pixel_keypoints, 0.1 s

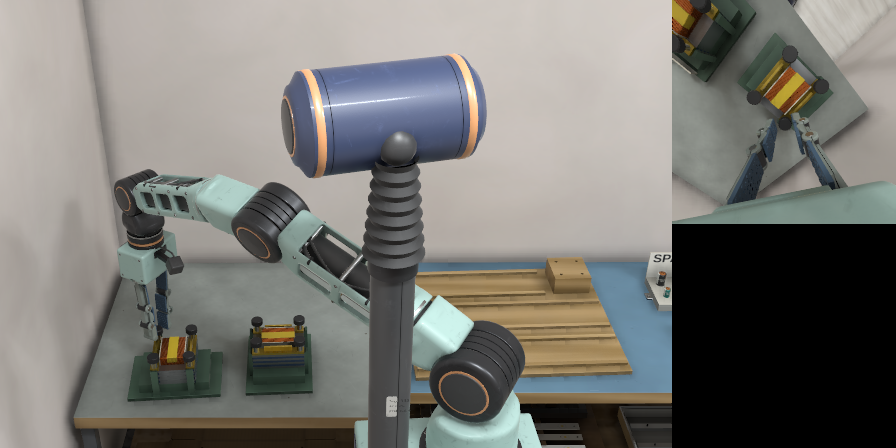R -335 186 1764, 1 86 51, -48 45 -75, 29. Base. Camera 1170, -1 -85 -52

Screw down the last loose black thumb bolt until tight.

R314567500324635501318658499 B500500500
